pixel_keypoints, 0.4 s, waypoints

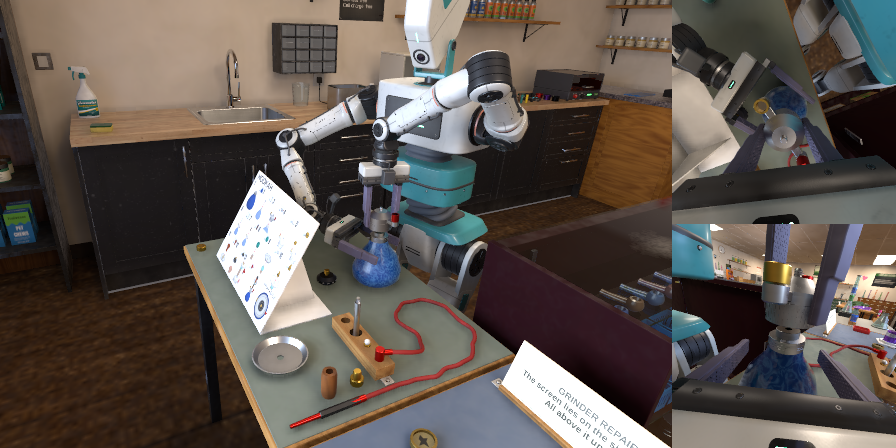R 138 74 1266, 83 38 -41, -54 34 -77, 128. L 123 -8 1242, -3 91 42, 97 -7 22, 66. Base. Camera 687, 3 -91 -42

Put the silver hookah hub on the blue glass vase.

R512512500555527488538547513 L546433500556493499529495501 B500500500
